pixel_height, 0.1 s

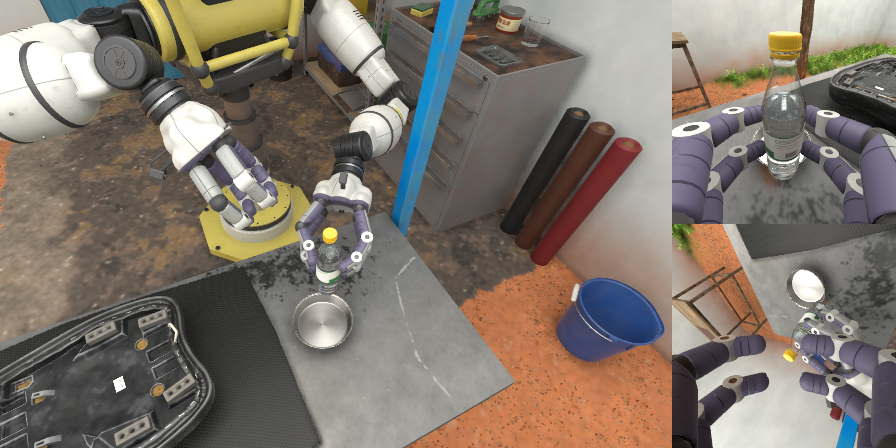R -122 528 496, 64 69 -34, -12 52 85, 44, tips 29 -35 211, 29 35 211, -29 34 210, -29 -34 211. L 10 711 498, -18 32 -93, -98 -1 19, 49, tips 29 37 234, 29 -38 234, -29 -38 234, -29 38 234. Camera 868, 3 75 66, 100 -4 0

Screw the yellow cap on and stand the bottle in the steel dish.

R263210340500500500501i500500500m500499500r500500500 L325278154499498499485t500489497i500515495m500517495r500483495
